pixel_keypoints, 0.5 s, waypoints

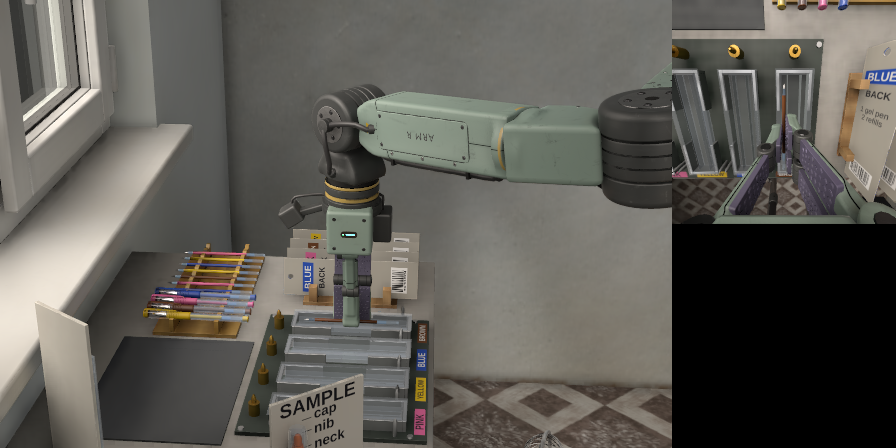R 19 106 1284, 0 92 39, 9 -39 91, 3. Base. Camera 633, 0 -92 -39

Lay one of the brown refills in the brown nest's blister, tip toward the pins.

R515482498514629492516608503 B500500500
